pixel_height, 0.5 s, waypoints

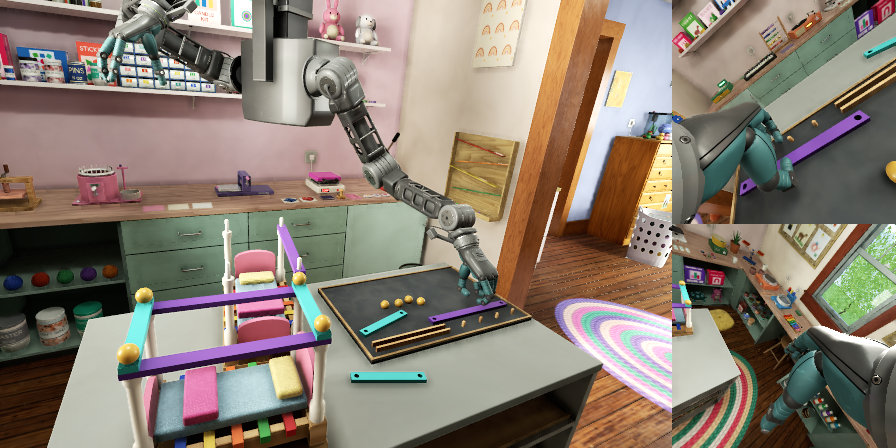R -448 -10 867, 0 100 0, -56 0 -83, 96, tips 15 -12 123, 21 106 124, 4 106 125, -13 107 122. L 380 468 787, 4 99 -9, -41 10 91, 15, tips 17 -26 106, 17 -68 107, 6 -44 74, -10 -40 66. Base. Camera 507, 2 34 94, 100 -6 0

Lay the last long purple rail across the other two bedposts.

R137077517 L469312007499500500501t500500500i500499500m500500500r500500500 B500500500
